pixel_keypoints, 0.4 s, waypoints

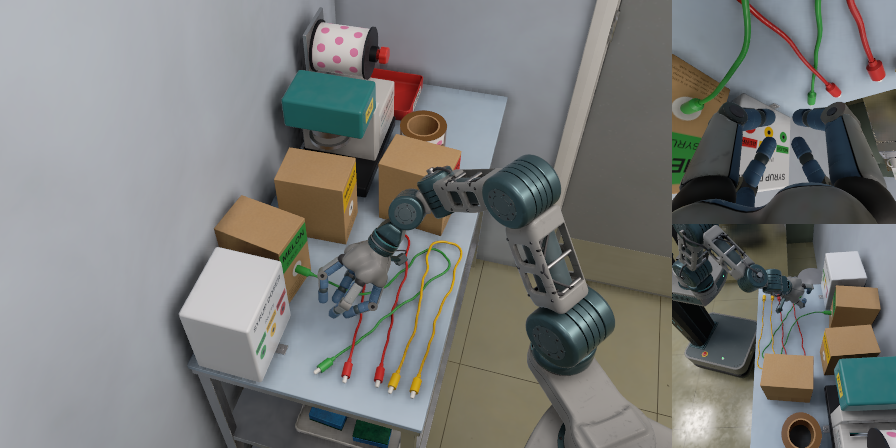R 2 166 1447, -53 75 39, -10 40 -91, 38, tips 0 -29 158, 29 0 157, 0 28 157, -29 0 157. Camera 2089, -5 -66 -75

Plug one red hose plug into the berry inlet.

R524567497501634489510656485t500500500i500500500m500501500r499500500
